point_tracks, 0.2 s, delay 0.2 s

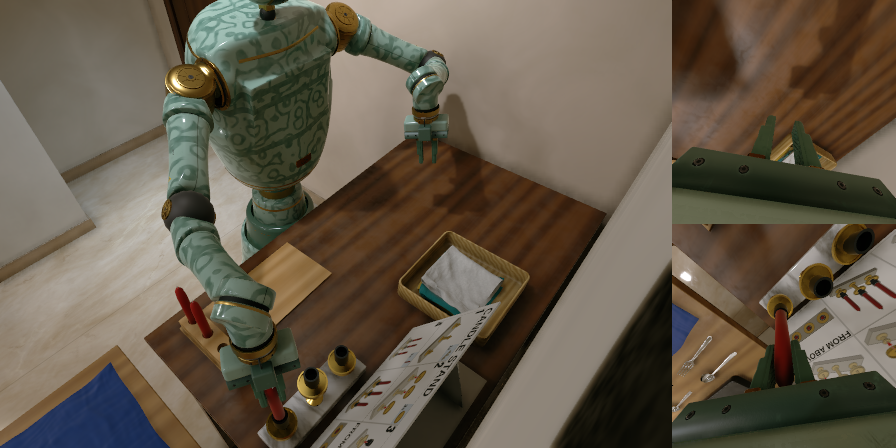R -106 283 695, 10 82 57, 95 -25 19, 20. L 255 -183 1167, 17 77 62, 95 4 -31, 24. Base. Camera 897, -2 -69 -72
0: (256.2, 346.7, 0.627)
1: (259.0, 398.1, 0.691)
2: (282.8, 390.1, 0.699)
10: (425.0, 117.2, 1.093)
11: (434.9, 157.1, 1.160)
12: (418.7, 157.2, 1.174)
base: (0.000, 0.000, 0.000)

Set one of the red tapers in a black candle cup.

0: (257.1, 349.3, 0.633)
1: (260.6, 399.7, 0.698)
2: (282.6, 392.4, 0.705)
10: (425.1, 117.2, 1.093)
11: (434.9, 157.1, 1.160)
12: (418.7, 157.3, 1.174)
